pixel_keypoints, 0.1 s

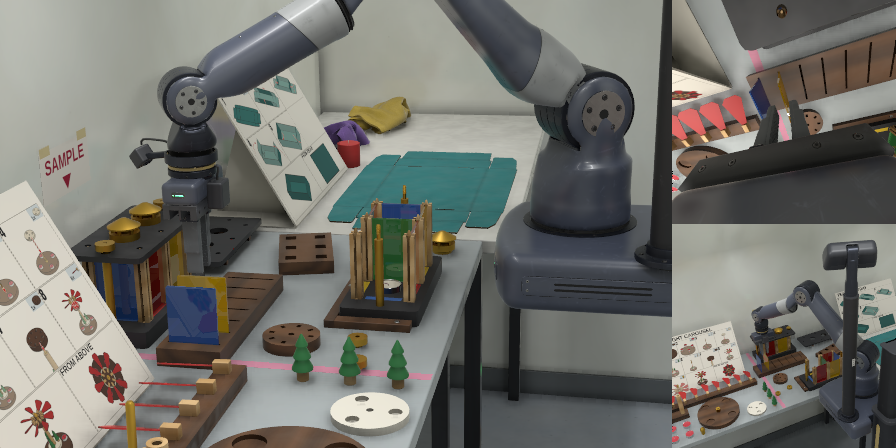R -185 49 1508, 3 95 30, 23 -30 93, 18. Base. Camera 620, -3 -95 -30

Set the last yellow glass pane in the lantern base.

R358424500 B500500500
